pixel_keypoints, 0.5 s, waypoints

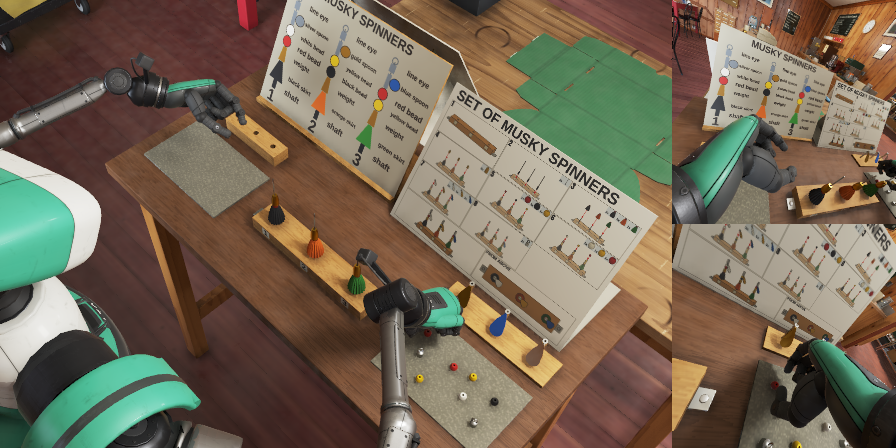R 165 180 1301, 0 60 80, 87 -39 29, 11, tips 18 28 106, 17 65 107, 6 43 74, -10 40 66, -22 39 60. L -196 -187 1398, 68 73 8, -62 63 -47, 14, tips 15 -27 124, 15 -68 126, 6 -43 74, -10 -40 66, -21 -39 60. Base. Camera 1181, 1 -60 -80

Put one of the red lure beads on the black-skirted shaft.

R598616522586672521597663520t500500500i500499500m500500500r500500501l501500501 L353281500391358501402345499t500500500i500501500m500500500r500500500l500500500 B500500500
